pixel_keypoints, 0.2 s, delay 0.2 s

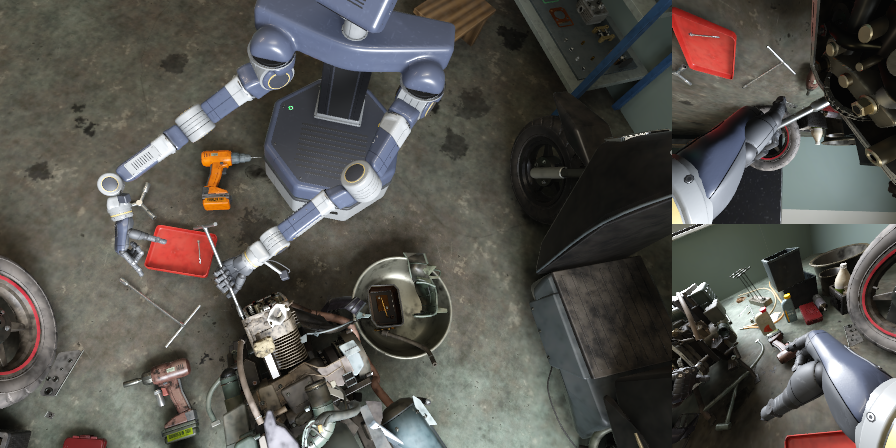R -549 99 1295, 66 58 48, -46 81 -35, 69, tips 15 -12 123, 15 101 125, 6 44 75, -10 40 66, -22 39 60. L -349 209 1262, -60 65 -46, 51 -12 -85, 0, tips 54 -100 78, 23 -47 56, 5 -45 53, -12 -42 47, -29 -42 44. Base. Camera 1641, 11 -37 -92

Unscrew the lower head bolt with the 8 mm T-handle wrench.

R279514500323532498307564502t532521502i502513495m500499515r500499504l500499501 L408563499380606499378606499t500500500i500498499m500497499r500497499l500499499 B500500500
